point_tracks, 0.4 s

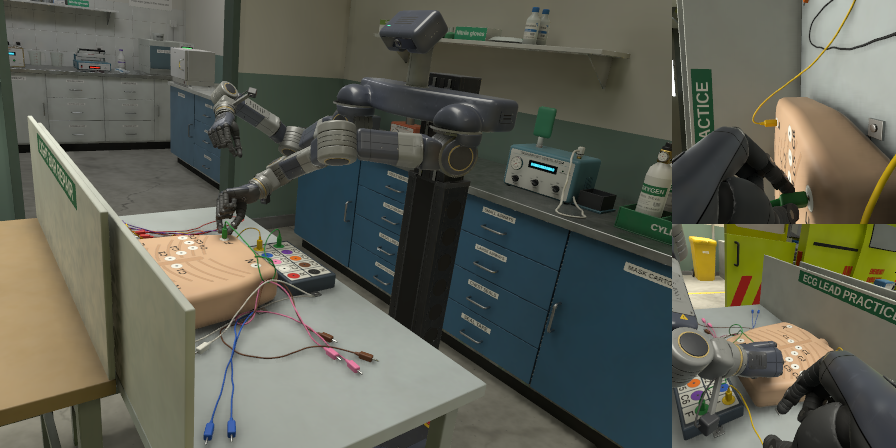R -295 -211 1540, 35 94 0, -23 9 -97, 11, tips 15 28 124, 15 65 125, 7 44 74, -10 40 66, -21 39 59. L -287 14 1348, -10 86 -50, 97 20 16, 0, tips 12 -37 124, 16 -58 126, 7 -45 63, -10 -43 56, -22 -42 51. Base. Camera 590, 10 -94 -33
0: (221.3, 114.0, 1.540)
1: (237.8, 152.1, 1.556)
2: (233.4, 151.6, 1.525)
3: (0.015, 0.028, 0.124)
4: (0.015, 0.065, 0.125)
5: (0.007, 0.044, 0.074)
6: (-0.010, 0.040, 0.066)
7: (-0.021, 0.039, 0.059)
10: (233.8, 190.1, 1.409)
11: (228.6, 229.0, 1.350)
12: (220.9, 227.4, 1.347)
13: (0.012, -0.037, 0.124)
14: (0.016, -0.058, 0.126)
15: (0.007, -0.045, 0.063)
16: (-0.010, -0.043, 0.056)
17: (-0.022, -0.042, 0.051)
base: (0.000, 0.000, 0.000)

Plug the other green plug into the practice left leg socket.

0: (221.1, 114.1, 1.539)
1: (237.6, 152.1, 1.555)
2: (233.2, 151.7, 1.525)
10: (235.7, 194.9, 1.412)
11: (229.3, 233.8, 1.353)
12: (221.7, 232.0, 1.350)
13: (0.021, -0.066, 0.111)
14: (0.022, -0.026, 0.111)
